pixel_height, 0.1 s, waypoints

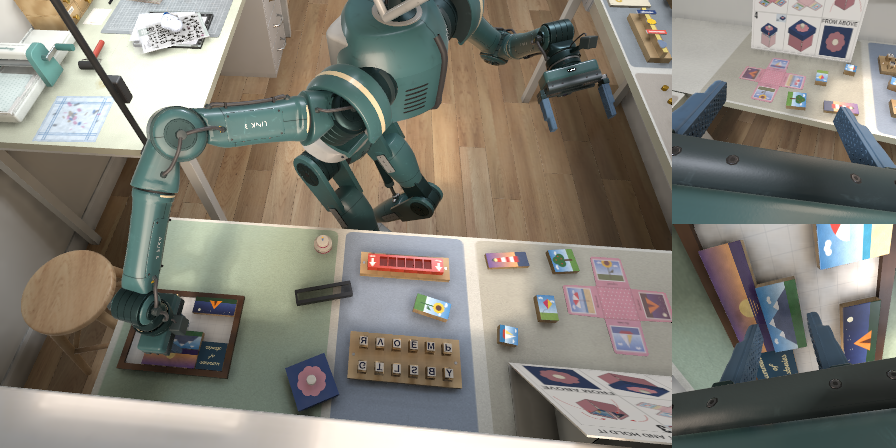R -359 860 226, -1 100 1, 8 0 100, 46. L 529 652 645, 18 34 -92, -97 22 -10, 110. Base. Camera 907, -2 86 51, 100 2 0

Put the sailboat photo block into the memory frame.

R171330088501501500500 L580118254 B500500500
